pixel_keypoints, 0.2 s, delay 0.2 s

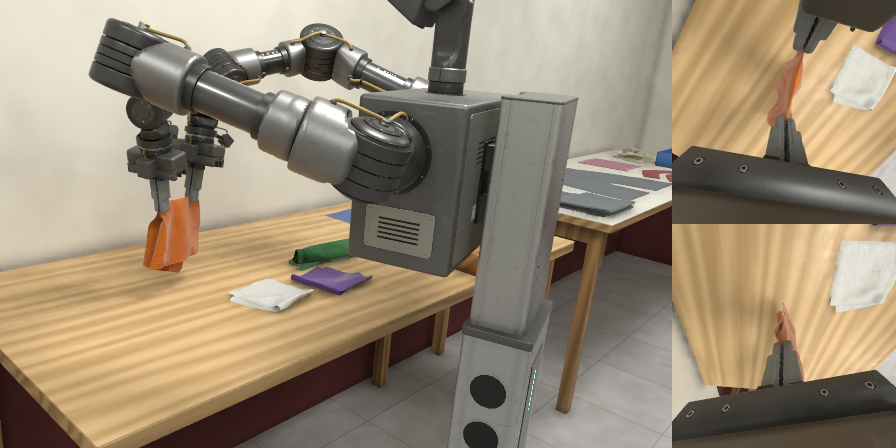R -320 -62 1365, -16 98 11, 93 19 -32, 2. L -358 -38 1270, -3 89 46, 93 20 -32, 3. Base. Camera 1346, 7 -96 -28

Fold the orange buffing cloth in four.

R360359497351439495357440497 L317370497328455497321452495 B500500500
